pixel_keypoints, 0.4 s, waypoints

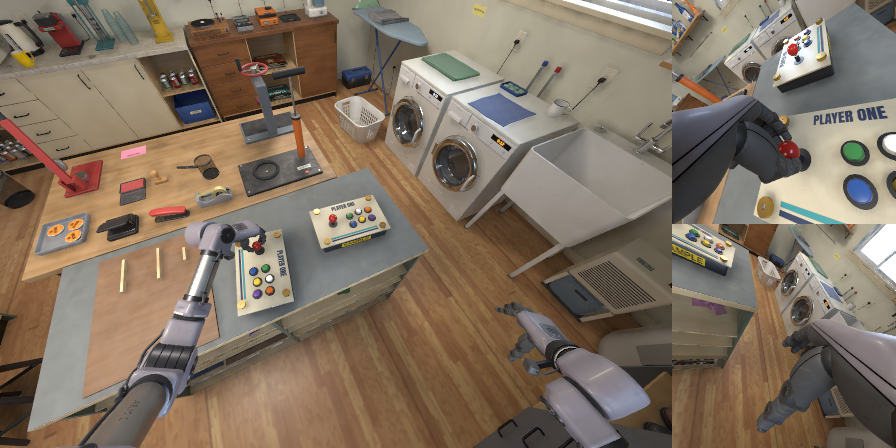R 459 290 600, 0 54 84, 20 -82 53, 96, tips 15 -12 123, 26 105 124, 5 106 125, -16 106 122, -40 102 103. L -296 77 838, 0 54 84, -66 63 -40, 27, tips 19 -24 125, 22 -67 126, 5 -66 126, -12 -43 55, -28 -40 50. Base. Head 11 57. Camera 855, 0 -54 -84

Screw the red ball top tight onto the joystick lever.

R704649500 L410504500414538497426522502t498505499i501494500m500493500r500501502l500501502 B500500500 E499500
